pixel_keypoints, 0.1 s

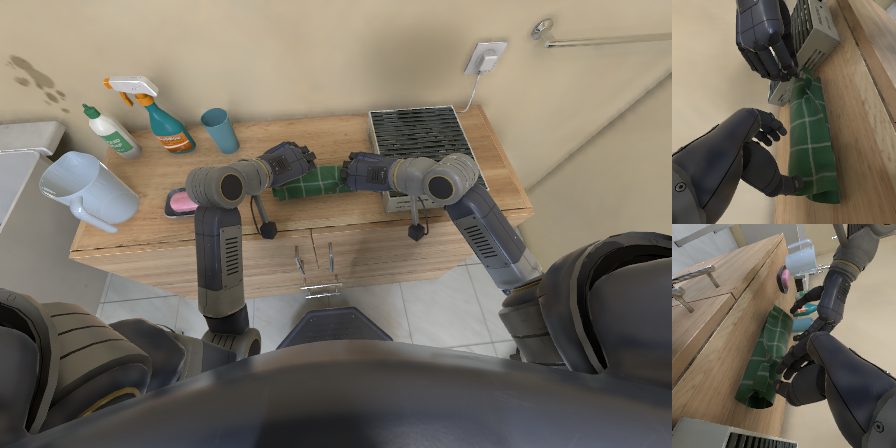R 53 -107 606, -10 -21 97, -99 -4 -11, 6, tips 15 36 124, 21 58 125, 4 57 125, -13 57 121, -28 59 110. L -103 -120 612, -10 -10 99, -87 49 -4, 64, tips 15 -7 124, 21 -87 125, 4 -85 125, -12 -83 122, -29 -85 110. Base. Head -5 64. Camera 1396, 0 -44 -90

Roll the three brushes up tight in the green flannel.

R555422468549426478531421475t500490500i500509499m500510500r500510500l501509500 L461398502445441495479398509t500512500i501489500m500488500r500484499l502488496 B500500500
